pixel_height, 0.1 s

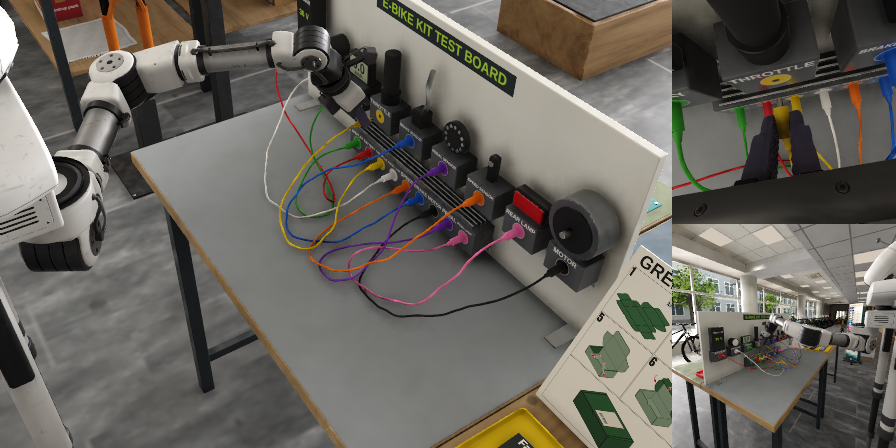R 53 862 1285, 43 86 27, 53 0 -85, 12. Base. Camera 1036, 0 67 75, 100 0 0

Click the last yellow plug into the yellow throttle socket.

R366117173500500499488 B500500500
